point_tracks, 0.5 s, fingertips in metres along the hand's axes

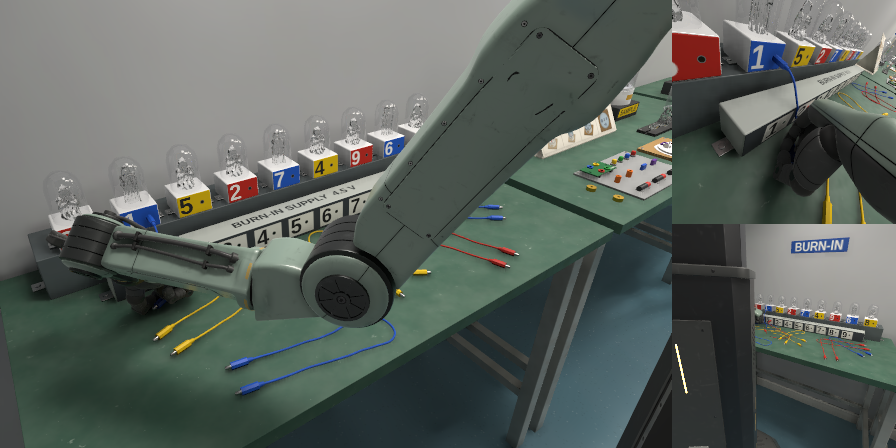R -321 141 853, -23 77 60, 48 -45 76, 0, tips 23 46 129, 25 62 131, 8 52 89, -13 49 80. Base. Camera 554, 0 -86 -51
0: (156.1, 252.7, 0.781)
1: (151.2, 304.9, 0.845)
2: (159.7, 298.5, 0.860)
3 thumb: (0.023, 0.046, 0.129)
4 index: (0.025, 0.062, 0.131)
5 middle: (0.008, 0.052, 0.089)
6 ring: (-0.013, 0.049, 0.080)
base: (0.000, 0.000, 0.000)

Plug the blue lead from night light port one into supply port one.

0: (160.7, 257.5, 0.769)
1: (156.7, 308.7, 0.836)
2: (166.3, 302.8, 0.850)
3 thumb: (0.022, 0.052, 0.129)
4 index: (0.026, 0.059, 0.130)
5 middle: (0.008, 0.052, 0.090)
6 ring: (-0.013, 0.048, 0.079)
